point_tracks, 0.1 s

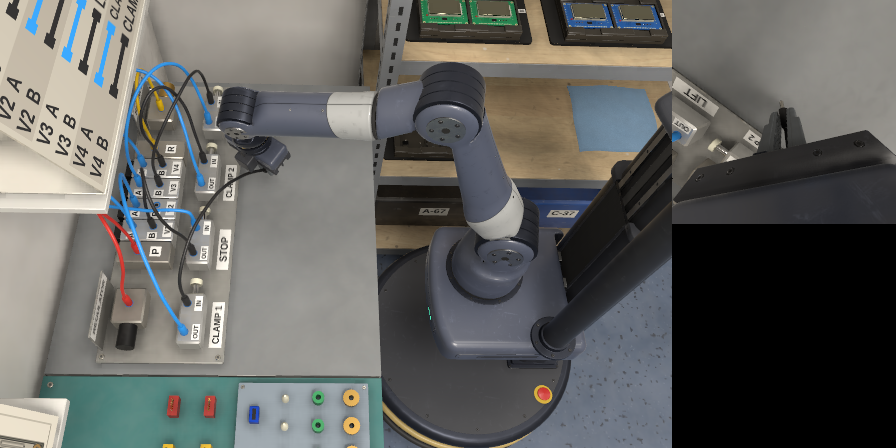R -134 -114 1218, 9 30 95, 81 53 -24, 11. Base. Camera 1073, 4 -48 -88
0: (253.7, 139.2, 1.104)
1: (260.5, 161.2, 1.222)
2: (273.0, 169.2, 1.215)
base: (0.000, 0.000, 0.000)

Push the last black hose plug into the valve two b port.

0: (246.6, 132.0, 1.086)
1: (253.4, 162.2, 1.199)
2: (260.3, 168.5, 1.193)
